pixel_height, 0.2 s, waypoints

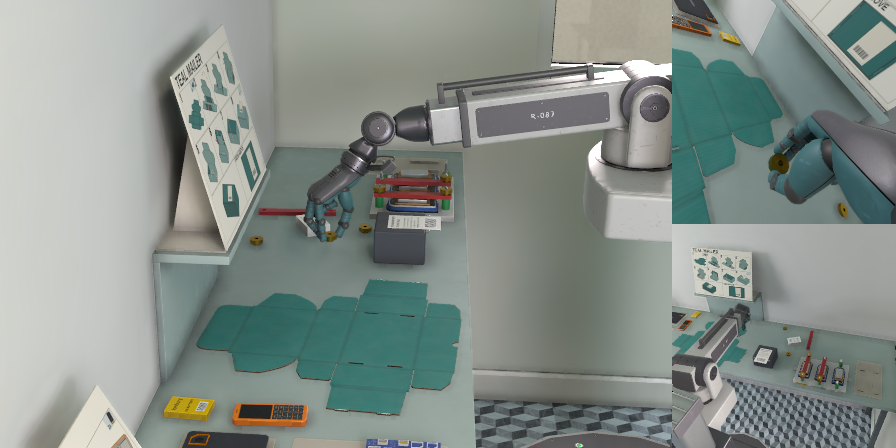R -13 818 2031, 0 100 -1, -93 -1 -37, 21, tips 15 27 122, 24 64 123, 5 64 123, -8 28 65, -17 31 57. Base. Camera 941, 0 37 93, 100 0 0

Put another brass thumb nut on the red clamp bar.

R334221124501500500485t502517495i498491497m501492497r499500498l501499502
